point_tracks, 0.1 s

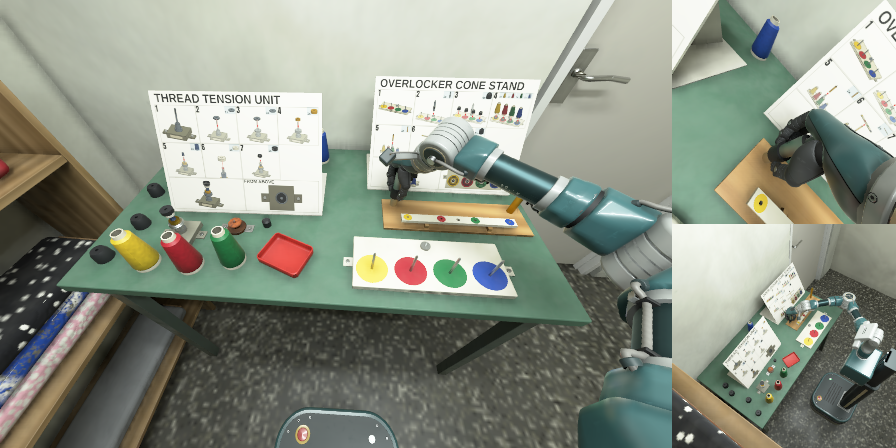R 163 -90 649, 0 66 75, -20 -74 65, 21, tips 15 24 124, 24 61 125, 6 58 125, -10 40 62, -21 39 56. Base. Head 3 49. Camera 493, 0 -66 -76
0: (405.5, 149.7, 0.559)
1: (398.5, 194.4, 0.636)
2: (393.0, 184.6, 0.663)
3: (0.015, 0.024, 0.124)
4: (0.024, 0.061, 0.125)
5: (0.006, 0.058, 0.125)
6: (-0.010, 0.040, 0.062)
7: (-0.021, 0.039, 0.056)
base: (0.000, 0.000, 0.000)
head: (0.052, 0.853)

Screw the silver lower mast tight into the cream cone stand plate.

0: (411.6, 137.8, 0.527)
1: (402.5, 184.5, 0.608)
2: (398.3, 178.3, 0.625)
3: (0.015, 0.031, 0.123)
4: (0.023, 0.058, 0.124)
5: (0.006, 0.054, 0.123)
6: (-0.010, 0.040, 0.060)
7: (-0.020, 0.040, 0.055)
